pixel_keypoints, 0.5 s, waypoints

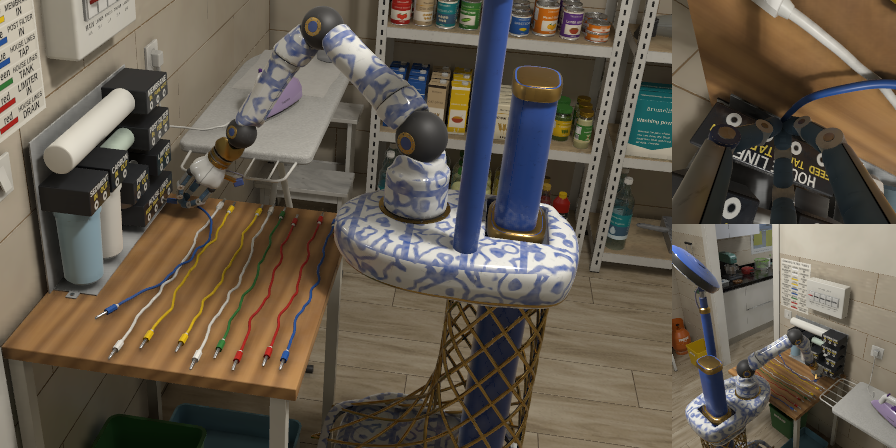R -383 -61 2215, -63 62 46, -17 47 -86, 0, tips 0 -11 146, 7 2 148, -2 0 146. Base. Camera 1075, 4 -88 -48

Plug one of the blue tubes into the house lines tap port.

R367414502343453508337467495t500523485i467483470m530484473 B500500500
